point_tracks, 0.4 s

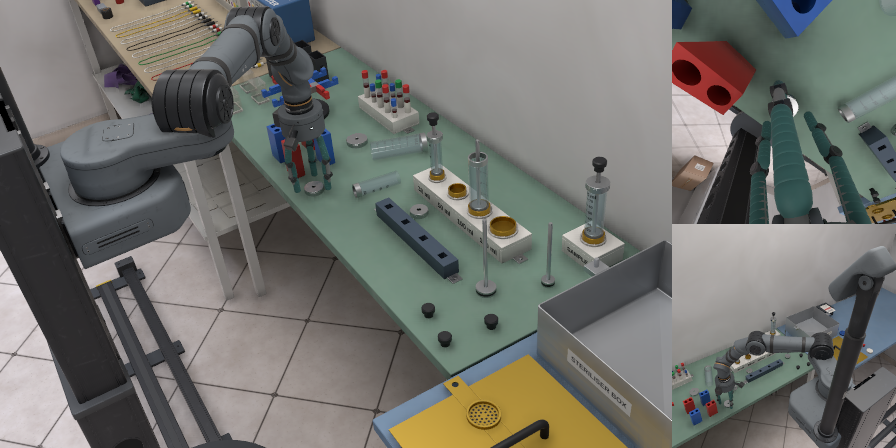R -55 -104 1866, 13 79 60, 88 -38 30, 69. Base. Camera 1069, -13 -79 -60
0: (304.0, 136.7, 1.794)
1: (295.2, 186.4, 1.853)
2: (328.2, 173.0, 1.879)
base: (0.000, 0.000, 0.000)

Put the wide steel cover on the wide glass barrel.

0: (304.5, 140.8, 1.800)
1: (295.8, 190.1, 1.859)
2: (328.6, 176.7, 1.885)
